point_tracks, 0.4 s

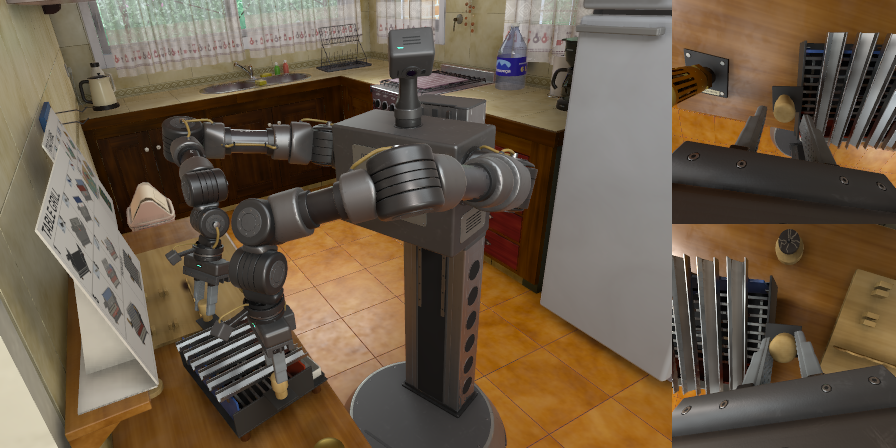R -307 196 1108, -10 98 19, -83 -19 52, 28. L -110 259 860, 8 89 45, -45 -37 81, 44. Base. Camera 785, -8 -89 -45
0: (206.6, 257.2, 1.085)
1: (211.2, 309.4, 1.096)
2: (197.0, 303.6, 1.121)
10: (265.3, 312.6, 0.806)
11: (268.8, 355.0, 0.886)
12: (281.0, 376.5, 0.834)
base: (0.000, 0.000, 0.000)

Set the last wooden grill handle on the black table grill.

0: (206.4, 257.0, 1.085)
1: (213.3, 310.0, 1.091)
2: (194.7, 302.5, 1.124)
10: (266.3, 316.6, 0.811)
11: (269.7, 358.4, 0.891)
12: (281.9, 380.1, 0.839)
